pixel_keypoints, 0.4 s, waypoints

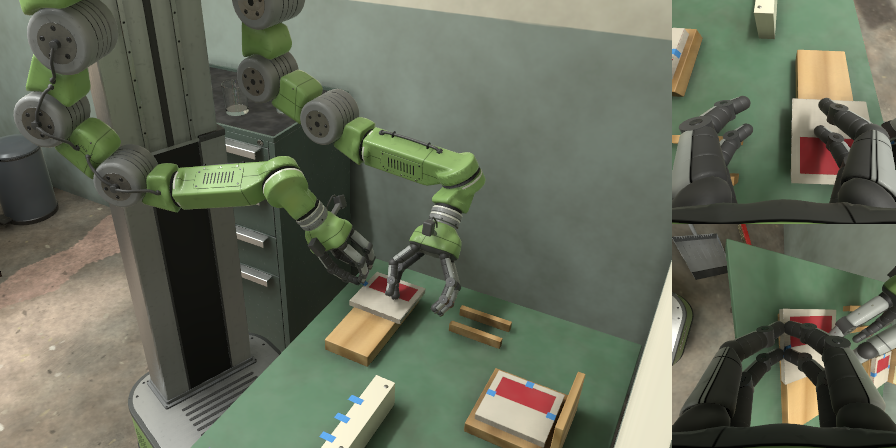R 50 94 1302, 59 68 43, 72 -20 -67, 0, tips 18 -5 146, 18 8 146, -18 6 146, -18 -8 147. L 150 140 1219, -36 93 -13, -86 -27 44, 76, tips 18 46 147, 18 -46 147, -18 -47 147, -18 46 146. Base. Camera 1633, -2 -85 -53

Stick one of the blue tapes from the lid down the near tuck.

R491515501522577502530575502t500503499i500496498m500496498r500507497 L599523502555600503603625501t500500500i500499500m500500500r500495500
